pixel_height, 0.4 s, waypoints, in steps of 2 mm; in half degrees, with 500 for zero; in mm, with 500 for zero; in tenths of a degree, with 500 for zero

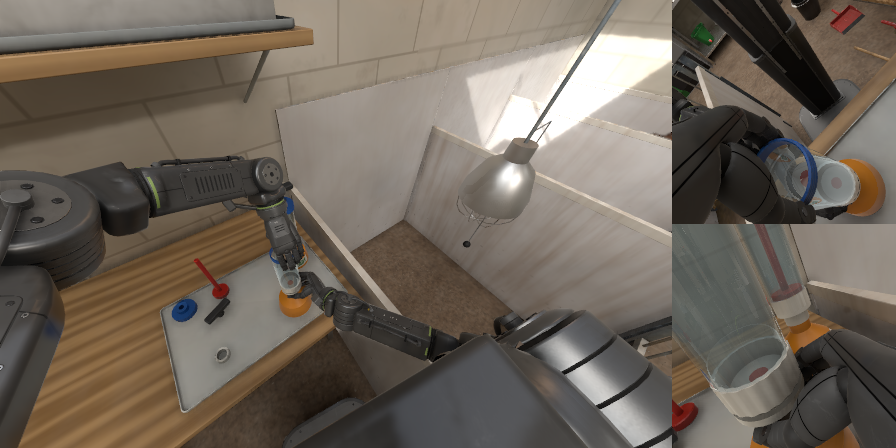R -131 626 328, -90 44 3, 3 -1 100, 34, tips 13 11 104, 17 58 105, 4 57 106, -10 61 102, -23 61 91. L -133 453 322, -9 98 18, -48 -20 86, 53, tips 12 -8 105, 18 -73 105, 3 -74 105, -11 -67 102, -23 -68 91. Base. Camera 1571, 0 73 69, 100 0 0

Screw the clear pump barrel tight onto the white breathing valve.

R292285472499500501485t500535490i500484495m500491497r500496499l499497500 L281253559500552501485t500464491i499523497m500514498r500504500l500500500 B500500500
